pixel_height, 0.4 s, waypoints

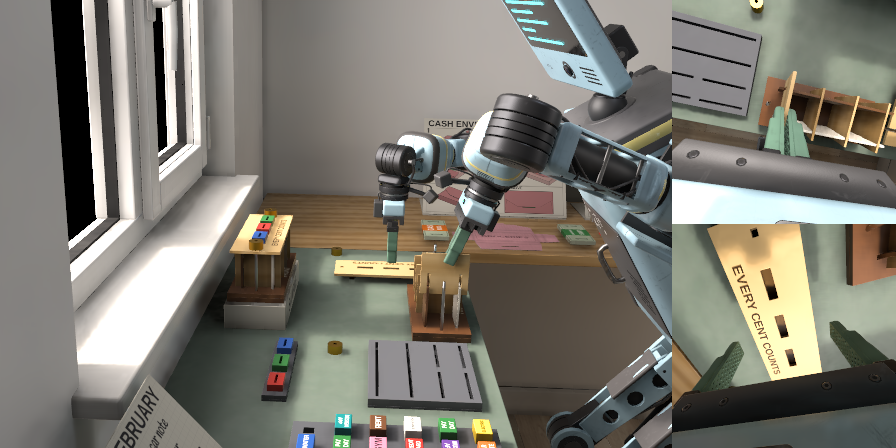R 139 566 1760, 0 100 0, -7 0 -100, 110. L 225 476 1437, -38 93 1, 4 1 100, 3. Base. Camera 634, 1 28 96, 100 -2 0

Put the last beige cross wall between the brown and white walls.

R391248068500501500500 L449268134501501500497 B500500500
